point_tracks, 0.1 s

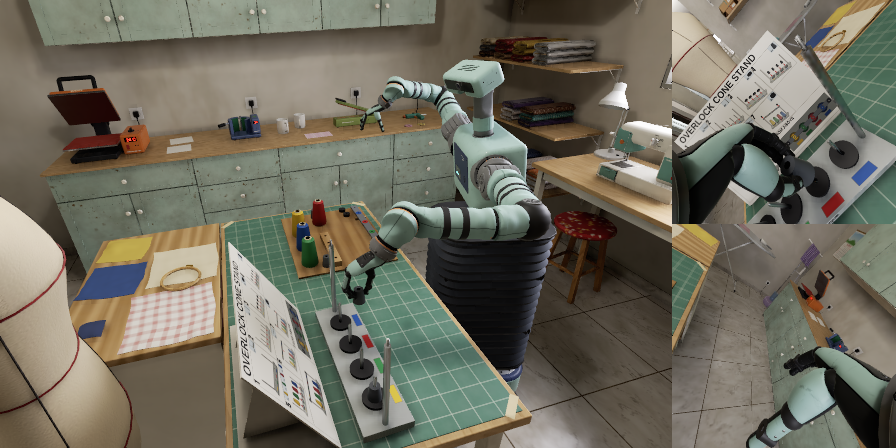R 160 -422 1720, 4 87 49, -89 -18 41, 81, tips 13 -10 103, 18 89 104, 3 90 105. L 55 161 916, 4 87 48, 96 -17 22, 18, tips 13 -23 104, 21 -55 106, 5 -53 105. Base. Camera 1607, -4 -88 -48
0: (371.2, 100.1, 1.662)
1: (381.9, 128.8, 1.700)
2: (360.7, 127.0, 1.741)
3: (0.013, -0.010, 0.103)
4: (0.018, 0.089, 0.104)
5: (0.003, 0.090, 0.105)
10: (357.5, 248.4, 0.857)
11: (365.8, 289.5, 0.920)
12: (350.5, 292.9, 0.911)
13: (0.013, -0.023, 0.104)
14: (0.021, -0.055, 0.106)
15: (0.005, -0.053, 0.105)
base: (0.000, 0.000, 0.000)

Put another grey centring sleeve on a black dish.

0: (371.1, 100.1, 1.662)
1: (381.8, 128.8, 1.699)
2: (360.6, 127.0, 1.741)
10: (358.6, 263.7, 0.814)
11: (363.9, 306.5, 0.875)
12: (353.9, 308.8, 0.869)
13: (0.015, -0.034, 0.101)
14: (0.019, -0.048, 0.104)
15: (0.005, -0.049, 0.104)
